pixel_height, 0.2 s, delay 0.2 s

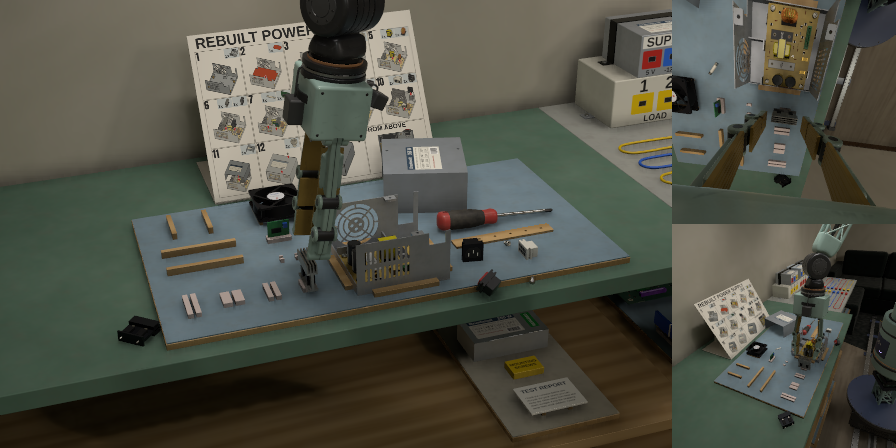R -58 713 1353, -16 99 -5, 29 0 -96, 69. Base. Camera 816, -2 46 89, 100 3 0

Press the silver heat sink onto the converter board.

R311231103501500496500
